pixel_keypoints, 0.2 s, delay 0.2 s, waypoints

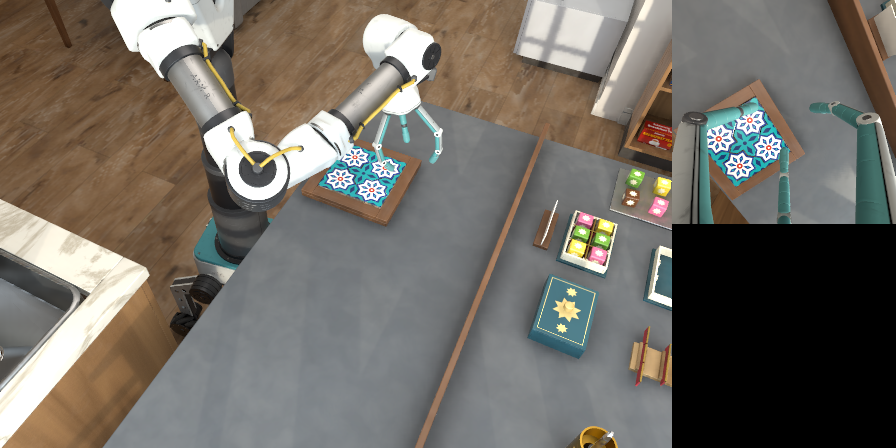R 163 -153 1218, 23 62 75, 5 77 -64, 89, tips 0 -51 199, 44 26 199, -44 25 199. Base. Camera 967, 0 -63 -78

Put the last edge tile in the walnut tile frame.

R569316480583351479591404473t500501500i501501500m499501500 B500500500
